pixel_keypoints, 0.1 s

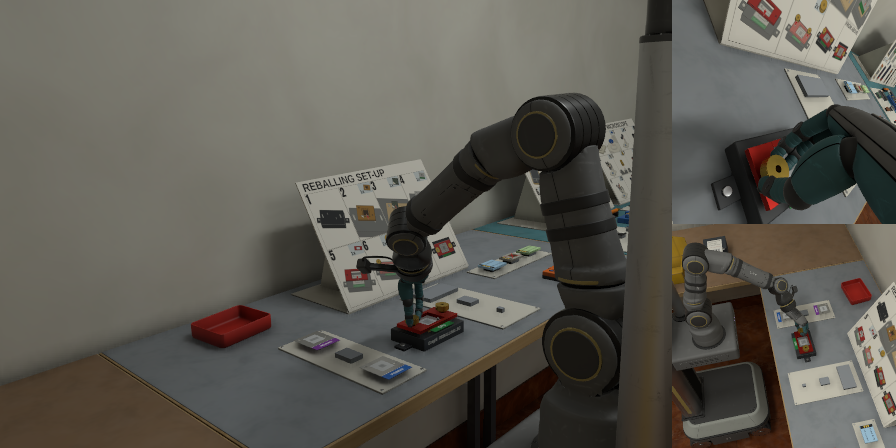R 137 170 1167, 4 97 22, 26 -22 94, 17, tips 13 24 104, 17 55 105, 3 54 105. Base. Camera 487, -5 -97 -23

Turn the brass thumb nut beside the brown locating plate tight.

R573543499570640509578635491t503516495i500487496m501497499 B500500500
